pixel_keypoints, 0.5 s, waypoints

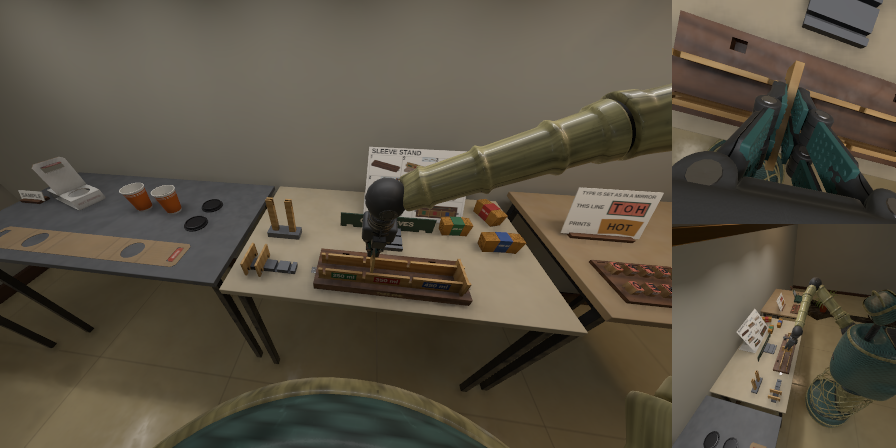R 111 68 658, 3 52 86, 99 8 -8, 7. Base. Camera 1443, 0 -75 -66

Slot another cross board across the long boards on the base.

R591516496575544496581546497 B500500500
